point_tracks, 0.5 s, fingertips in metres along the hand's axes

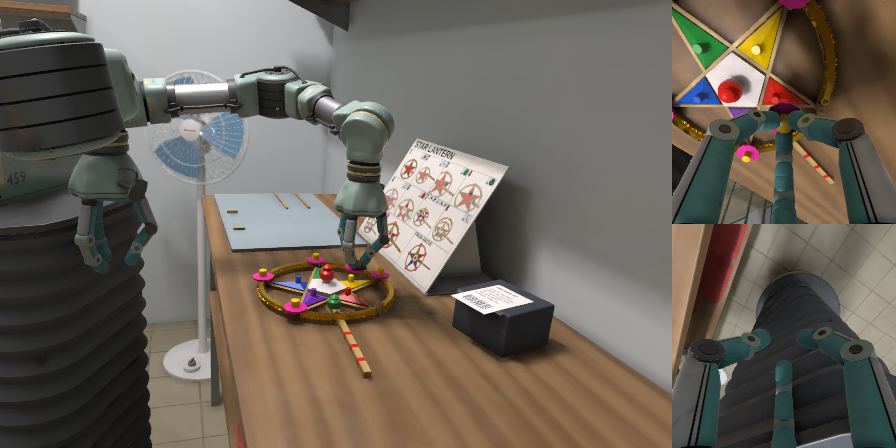R -320 47 732, -6 96 28, -96 2 -29, 31, tips 0 -24 147, 20 12 146, -21 12 146. L 38 64 948, -7 96 28, 99 4 12, 10, tips 0 13 145, 10 -7 145, -12 -7 145. Base. Camera 418, 6 -96 -28
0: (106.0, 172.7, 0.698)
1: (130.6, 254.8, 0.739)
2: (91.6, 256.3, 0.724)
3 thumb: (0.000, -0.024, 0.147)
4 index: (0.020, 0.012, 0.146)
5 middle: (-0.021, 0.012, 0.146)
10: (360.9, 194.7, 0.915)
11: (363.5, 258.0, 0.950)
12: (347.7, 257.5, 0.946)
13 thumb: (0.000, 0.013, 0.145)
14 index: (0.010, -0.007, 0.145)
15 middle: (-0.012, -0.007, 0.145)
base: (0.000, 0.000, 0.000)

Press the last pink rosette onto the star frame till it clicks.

0: (105.7, 172.9, 0.698)
1: (130.3, 255.1, 0.738)
2: (91.3, 256.6, 0.724)
5 middle: (-0.020, 0.012, 0.146)
10: (384.0, 222.3, 0.881)
11: (383.7, 286.8, 0.916)
12: (372.7, 286.7, 0.914)
13 thumb: (0.000, 0.002, 0.140)
14 index: (-0.002, 0.002, 0.136)
15 middle: (0.001, 0.001, 0.138)
